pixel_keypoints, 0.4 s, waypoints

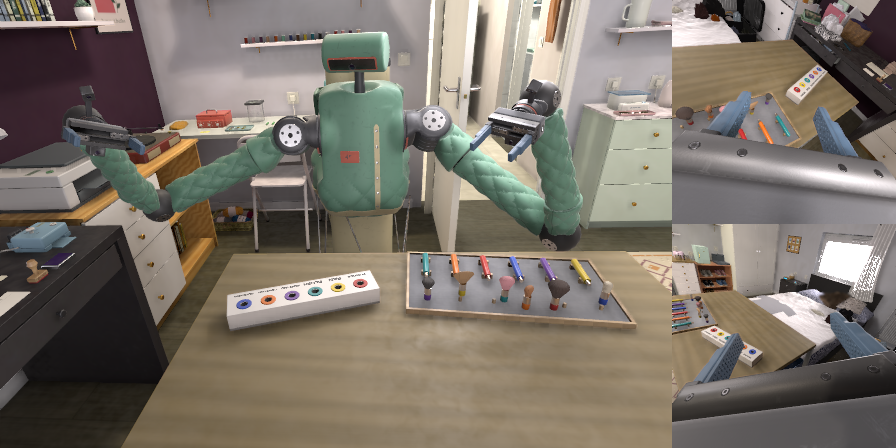R -469 -164 821, 67 37 -65, -70 0 -72, 110. L 347 -165 874, -68 64 -35, -68 -38 63, 80. Base. Camera 555, -5 -89 -46

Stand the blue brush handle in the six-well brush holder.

R259362500 L688355485658415477690425513 B500500500
